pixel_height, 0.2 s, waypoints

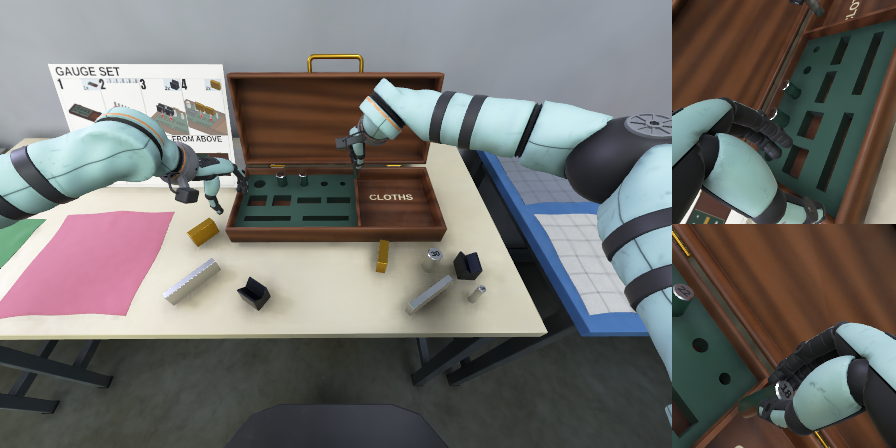R 49 389 503, 0 100 1, -22 -1 97, 11, tips 13 28 104, 17 53 105, 4 52 105. L -207 376 371, 0 100 1, -50 0 -87, 50, tips 12 -8 105, 18 -71 106, 3 -71 105. Base. Head 0 43. Camera 517, 0 77 63, 100 0 0

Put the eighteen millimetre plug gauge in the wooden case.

R338158126501498500489t500509497i500495498m500496498 L230198141500500500501t500500500i500500500m500500500 B500500500
